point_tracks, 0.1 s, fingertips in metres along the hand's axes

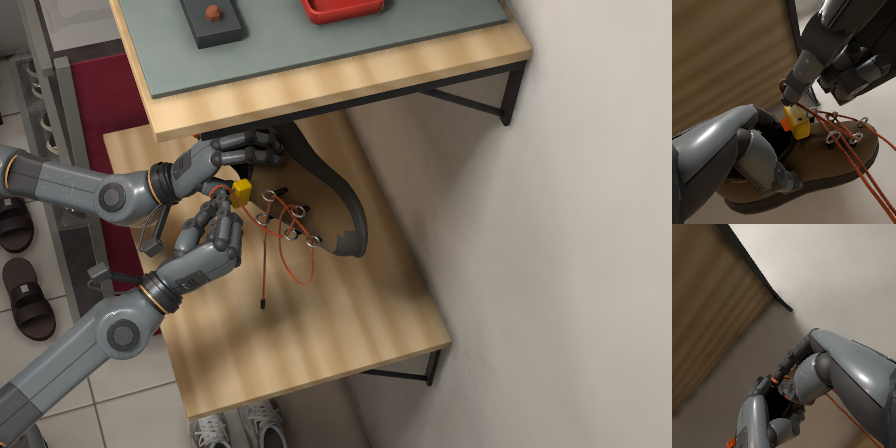R -157 -34 1531, 22 -88 42, 90 2 -43, 0, tips 10 39 122, 24 49 123, 6 45 64, -14 43 57. L -99 -75 1602, 97 6 24, -23 63 74, 58, tips 17 -9 124, 27 -81 125, 6 -86 125, -16 -88 121. Camera 1558, 5 -59 -81
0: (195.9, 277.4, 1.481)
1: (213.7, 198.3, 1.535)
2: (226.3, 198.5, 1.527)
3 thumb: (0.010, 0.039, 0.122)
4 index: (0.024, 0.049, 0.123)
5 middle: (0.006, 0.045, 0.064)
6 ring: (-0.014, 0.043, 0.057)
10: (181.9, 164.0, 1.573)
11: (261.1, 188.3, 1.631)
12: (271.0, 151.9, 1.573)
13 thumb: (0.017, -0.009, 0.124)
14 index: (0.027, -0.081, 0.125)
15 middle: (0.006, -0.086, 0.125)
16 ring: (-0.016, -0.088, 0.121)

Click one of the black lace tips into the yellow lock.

0: (198.5, 276.0, 1.482)
1: (216.4, 197.2, 1.537)
2: (229.0, 197.4, 1.529)
3 thumb: (0.019, 0.057, 0.116)
4 index: (0.022, 0.034, 0.115)
6 ring: (-0.013, 0.043, 0.057)
10: (179.4, 164.4, 1.570)
11: (260.1, 185.3, 1.621)
12: (267.5, 155.9, 1.575)
13 thumb: (0.023, -0.060, 0.108)
14 index: (0.027, -0.054, 0.119)
15 middle: (0.006, -0.071, 0.122)
16 ring: (-0.022, -0.082, 0.121)
